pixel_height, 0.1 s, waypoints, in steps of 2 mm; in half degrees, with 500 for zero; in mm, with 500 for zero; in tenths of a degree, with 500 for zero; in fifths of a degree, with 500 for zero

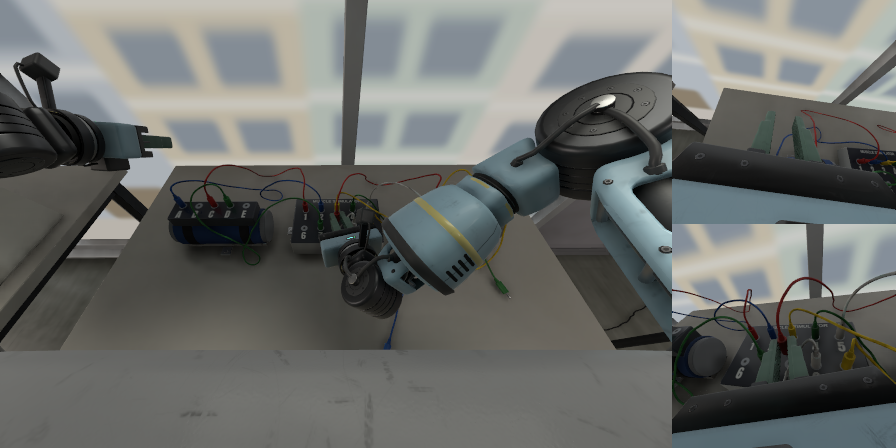R 4 403 307, -24 34 91, 97 -1 26, 12. L -345 256 380, 8 58 81, 100 0 -9, 25. Base. Head 0 54. Camera 1303, 0 81 59, 100 0 0

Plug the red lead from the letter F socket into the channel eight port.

R337221445503500501489 L155141523501500500500 B500500500 E500497
